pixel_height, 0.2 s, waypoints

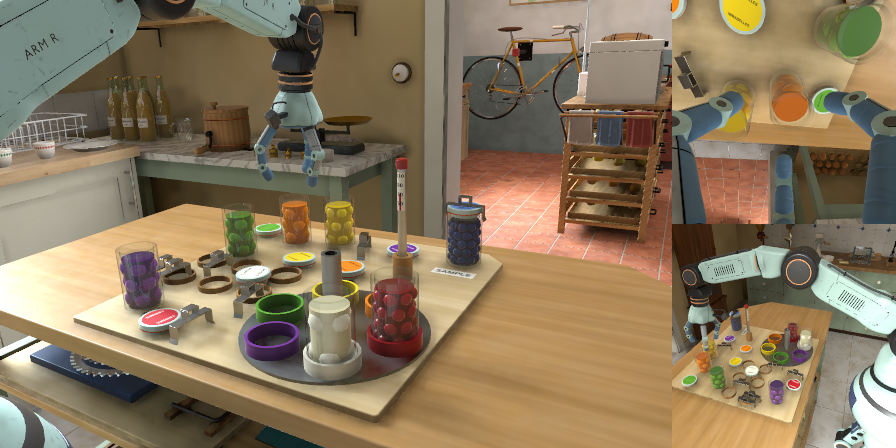R -83 213 1010, -7 99 8, -63 -10 77, 81, tips 0 -49 146, 42 24 146, -42 24 146. Base. Camera 366, -1 30 95, 100 4 0

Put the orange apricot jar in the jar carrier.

R295178137499500499501t500500500i501501500m499501500 B501501500
